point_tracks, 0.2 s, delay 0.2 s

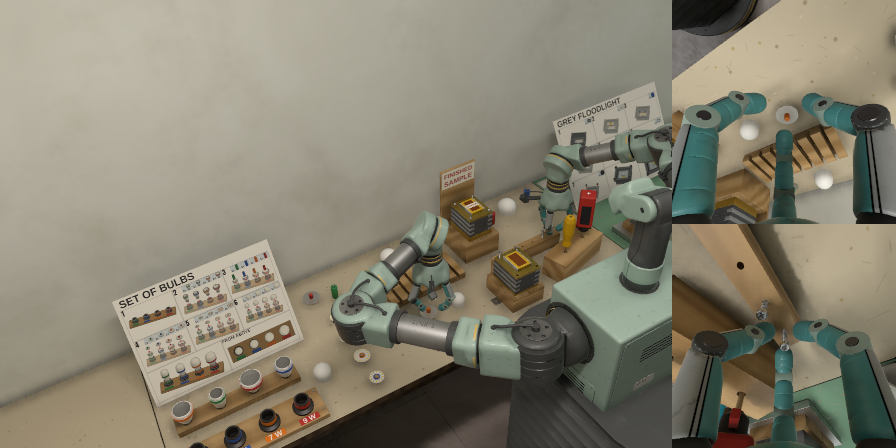R 646 9 1889, 11 77 63, 55 -58 60, 20, tips 0 -18 146, 16 9 147, -16 9 146. L 243 198 1607, 12 77 63, -89 36 -28, 38, tips 0 27 147, 23 -13 147, -24 -13 147. Base. Camera 1344, -12 -77 -63
0: (555.3, 194.2, 1.813)
1: (548.7, 230.1, 1.877)
2: (553.3, 222.2, 1.902)
3: (0.000, -0.018, 0.146)
4: (0.016, 0.009, 0.147)
5: (-0.016, 0.009, 0.146)
10: (429.6, 266.8, 1.531)
11: (421.0, 305.5, 1.599)
12: (440.3, 296.4, 1.615)
13: (0.000, 0.027, 0.147)
14: (0.023, -0.013, 0.147)
15: (-0.024, -0.013, 0.147)
base: (0.000, 0.000, 0.000)

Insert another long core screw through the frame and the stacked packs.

0: (555.4, 194.2, 1.813)
1: (549.7, 228.6, 1.882)
2: (552.6, 223.6, 1.897)
3: (0.000, -0.011, 0.146)
4: (0.008, 0.004, 0.146)
5: (-0.009, 0.006, 0.146)
10: (429.6, 266.7, 1.532)
11: (421.0, 305.4, 1.599)
12: (440.4, 296.4, 1.615)
13: (0.000, 0.027, 0.146)
14: (0.023, -0.014, 0.147)
15: (-0.023, -0.013, 0.147)
